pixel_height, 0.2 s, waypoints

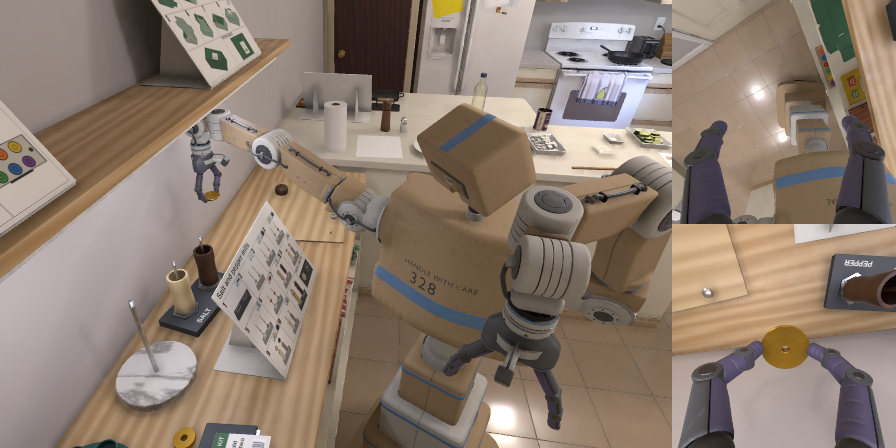R -401 657 1143, 1 100 1, -32 1 -95, 47, tips 0 -30 146, 0 33 146. L 239 527 348, 0 100 0, -83 0 55, 126, tips 0 75 146, 0 -74 147. Base. Camera 902, 0 56 83, 100 -1 0

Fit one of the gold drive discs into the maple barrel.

R196200244499461501485t500509498i500486497 L498392374500500500500 B500500500
